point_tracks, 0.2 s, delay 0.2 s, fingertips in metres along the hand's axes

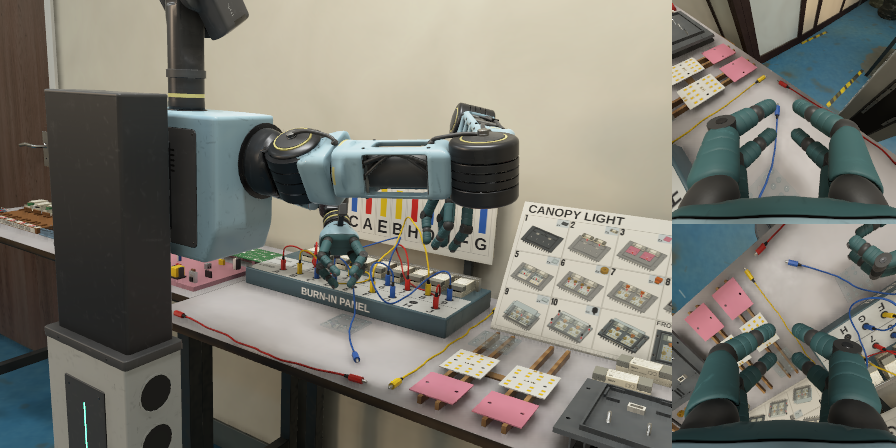R 194 32 1140, -23 96 15, -33 -22 92, 16, tips 19 -16 131, 19 16 131, -19 17 131, -19 -16 131. L 15 105 1226, 9 70 -71, -99 -1 -13, 16, tips 19 16 131, 19 -16 131, -19 -16 131, -19 16 131. Base. Camera 504, 3 -98 -22
0: (456.4, 177.3, 1.122)
1: (444.3, 242.4, 1.124)
2: (434.8, 237.6, 1.157)
3 thumb: (0.019, -0.016, 0.131)
4 index: (0.019, 0.016, 0.131)
5 middle: (-0.019, 0.017, 0.131)
6 ring: (-0.019, -0.016, 0.131)
10: (337.0, 232.6, 1.311)
11: (333.5, 275.4, 1.224)
12: (351.3, 275.4, 1.228)
13 thumb: (0.019, 0.016, 0.131)
14 index: (0.019, -0.016, 0.131)
15 middle: (-0.019, -0.016, 0.131)
16 ring: (-0.019, 0.016, 0.131)
base: (0.000, 0.000, 0.000)

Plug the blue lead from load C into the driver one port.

0: (458.0, 177.6, 1.119)
1: (446.0, 243.0, 1.119)
2: (436.4, 238.3, 1.153)
10: (336.1, 289.7, 1.291)
11: (343.8, 323.8, 1.183)
12: (361.3, 322.4, 1.193)
14 index: (0.019, -0.015, 0.131)
15 middle: (-0.019, -0.017, 0.131)
